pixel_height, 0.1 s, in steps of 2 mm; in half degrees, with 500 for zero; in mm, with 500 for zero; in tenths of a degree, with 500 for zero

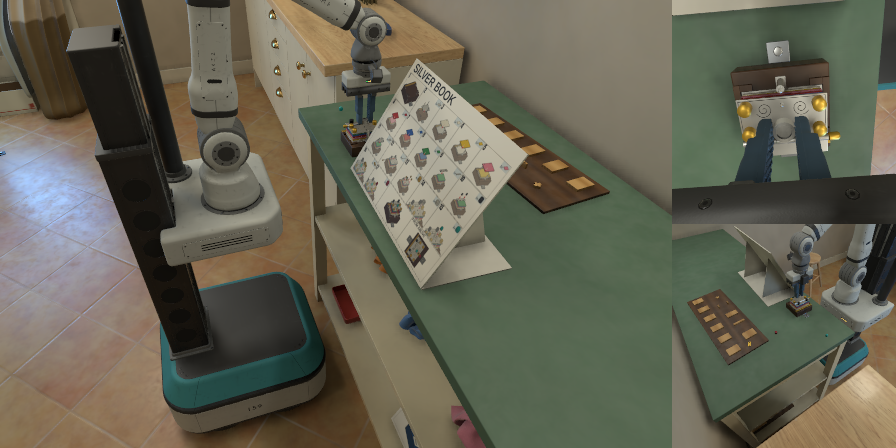R 70 569 1102, 0 100 -1, -96 0 -29, 17. Base. Camera 1506, 0 64 77, 100 1 0

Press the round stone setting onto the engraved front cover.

R364119464500500500483 B500500500
